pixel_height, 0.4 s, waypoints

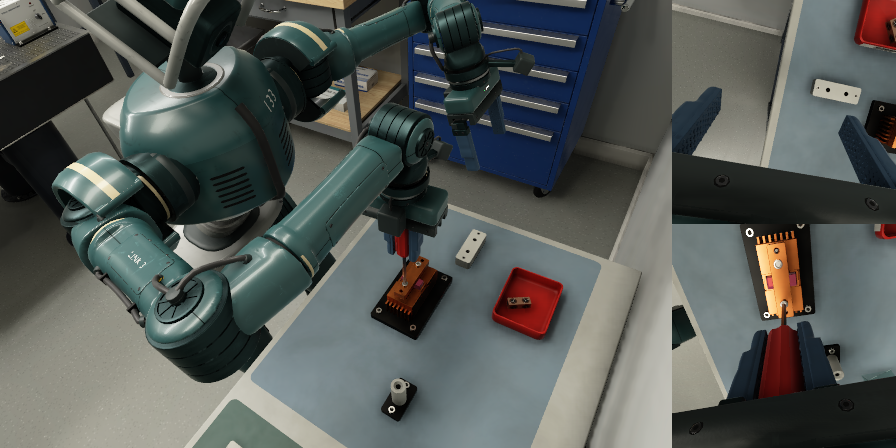R 31 539 438, -1 100 -1, 87 0 -50, 24. L 195 528 646, 26 95 -19, -58 0 -82, 102. Base. Camera 704, -10 73 68, 99 13 0

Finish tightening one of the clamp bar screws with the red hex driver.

R403251157500536499476 L485144176
